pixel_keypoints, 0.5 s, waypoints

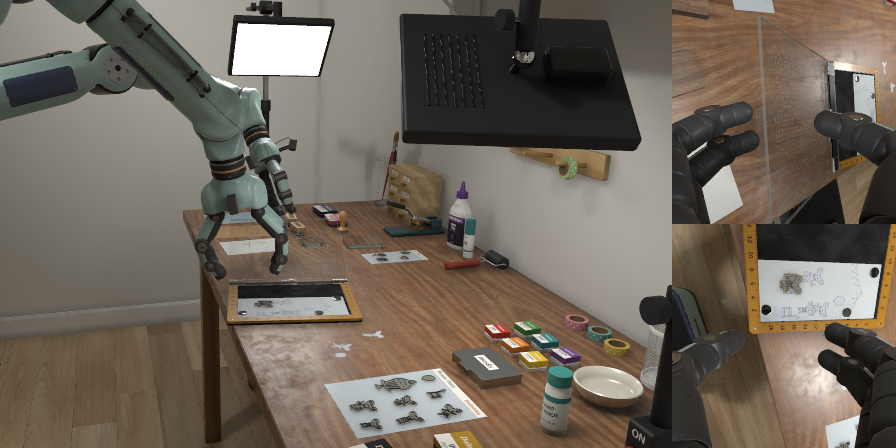R -159 73 1221, 12 90 43, 99 -15 3, 79, tips 0 -53 177, 15 50 178, -15 48 177. L -115 -37 1591, 40 90 -18, 13 -25 -96, 55, tips 0 40 165, 15 -38 166, -15 -36 165. Camera 529, 3 -96 -28

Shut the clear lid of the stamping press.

R380470398356575410438563388t500478500i500523500m500525501 L433365457454417446452440442t500500500i500500500m500501501
